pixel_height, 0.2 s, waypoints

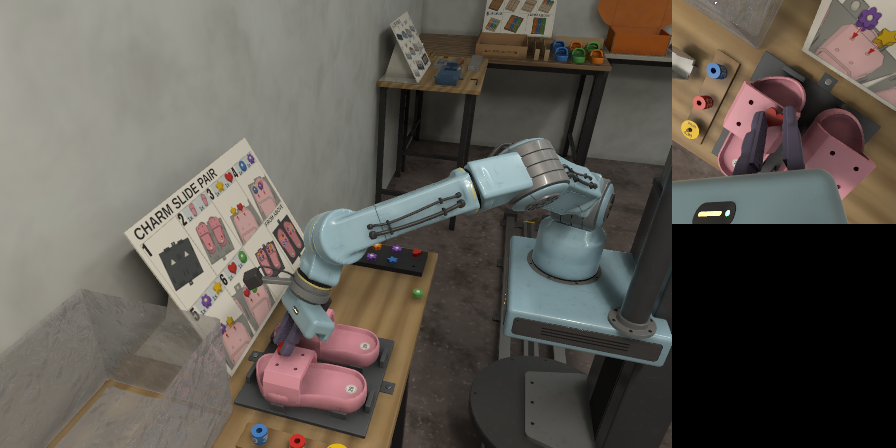R -87 588 639, -46 86 -24, -44 1 90, 19. Base. Camera 673, 0 50 86, 100 0 0

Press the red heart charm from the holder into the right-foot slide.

R281338085500500500482 B500500500
